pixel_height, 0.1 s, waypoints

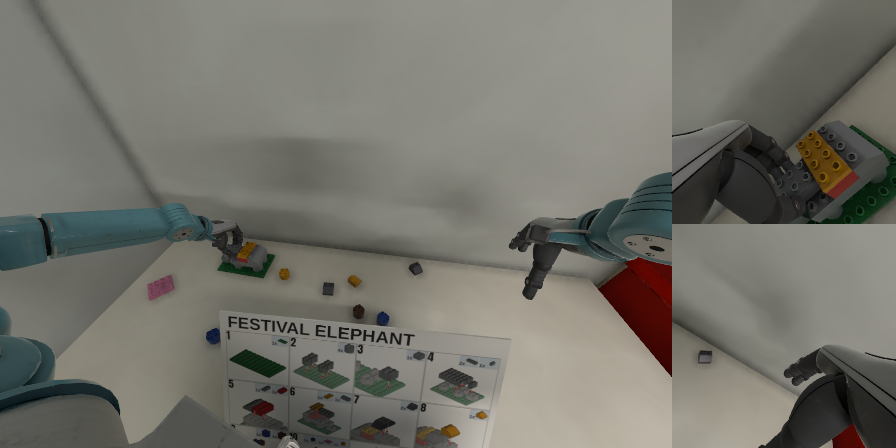R 344 326 263, 0 100 0, 40 0 92, 96, tips 15 -12 123, 21 106 124, 4 106 125. L -327 521 493, 0 100 1, -18 1 -98, 25, tips 14 -27 124, 23 -67 125, 5 -67 125. Base. Camera 586, 0 65 76, 100 0 0

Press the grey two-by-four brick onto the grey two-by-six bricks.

R521265260500500500500 L232248063499500501504t500501500i500497500m500497500 B500500500
